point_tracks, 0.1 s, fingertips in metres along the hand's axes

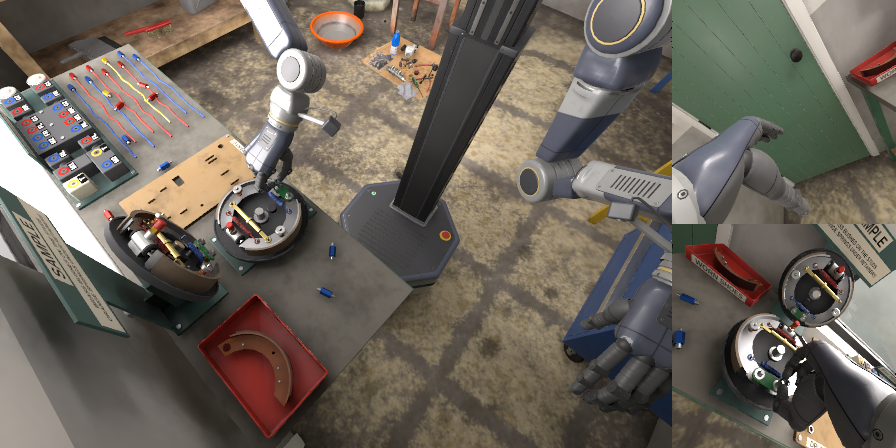R -131 -88 691, -2 48 88, -69 63 -35, 2, tips 18 34 106, 19 58 108, 6 45 63, -10 42 56, -22 42 51. L 358 186 449, -19 66 72, 55 -53 64, 96, tips 15 12 123, 21 -106 124, 4 -106 125, -13 -107 122, -28 -104 102. Base. Camera 640, 2 -48 -88
0: (265.6, 144.9, 0.586)
1: (279.0, 179.9, 0.695)
2: (271.3, 185.8, 0.687)
3 thumb: (0.018, 0.034, 0.106)
4 index: (0.019, 0.058, 0.108)
5 middle: (0.006, 0.045, 0.063)
6 ring: (-0.010, 0.042, 0.056)
7 little: (-0.022, 0.042, 0.051)
10: (665.9, 315.6, 0.362)
11: (587.5, 323.5, 0.486)
12: (583.7, 389.0, 0.412)
13 thumb: (0.015, 0.012, 0.123)
14 index: (0.021, -0.106, 0.124)
15 middle: (0.004, -0.106, 0.125)
16 ring: (-0.013, -0.107, 0.122)
17 little: (-0.028, -0.104, 0.102)
base: (0.000, 0.000, 0.000)

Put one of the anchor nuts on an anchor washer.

0: (265.5, 144.7, 0.587)
1: (278.8, 180.4, 0.695)
2: (271.8, 185.6, 0.688)
3 thumb: (0.018, 0.038, 0.104)
4 index: (0.020, 0.052, 0.105)
5 middle: (0.007, 0.045, 0.062)
6 ring: (-0.010, 0.042, 0.057)
7 little: (-0.021, 0.041, 0.051)
10: (666.0, 315.7, 0.362)
11: (587.6, 323.6, 0.486)
12: (583.9, 389.1, 0.412)
